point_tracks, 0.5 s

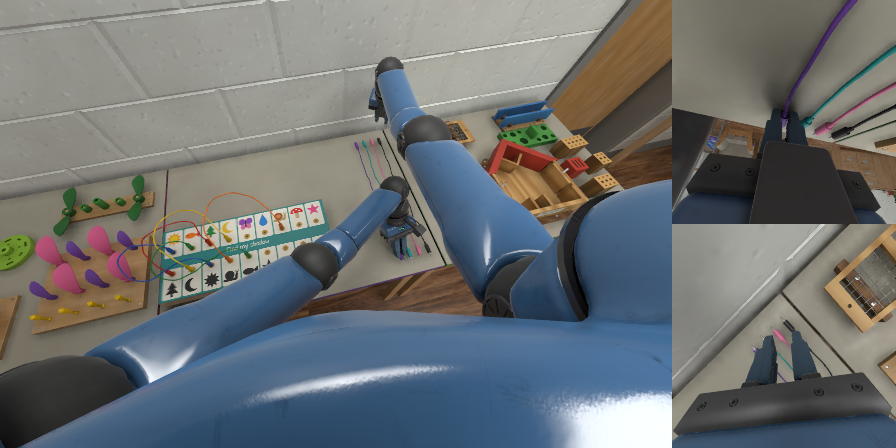R 167 -383 910, 9 14 99, 95 29 -13, 23. L 201 87 800, 20 80 56, 91 -36 19, 11. Base. Camera 769, 0 -46 -89
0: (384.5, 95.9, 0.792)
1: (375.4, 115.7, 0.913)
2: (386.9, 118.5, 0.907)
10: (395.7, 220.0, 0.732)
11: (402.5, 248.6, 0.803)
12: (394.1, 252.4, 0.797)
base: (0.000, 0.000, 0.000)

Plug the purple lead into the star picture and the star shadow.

0: (383.1, 98.4, 0.800)
1: (373.9, 116.5, 0.921)
2: (385.3, 119.2, 0.917)
10: (390.4, 218.5, 0.711)
11: (397.0, 247.1, 0.785)
12: (391.2, 249.5, 0.783)
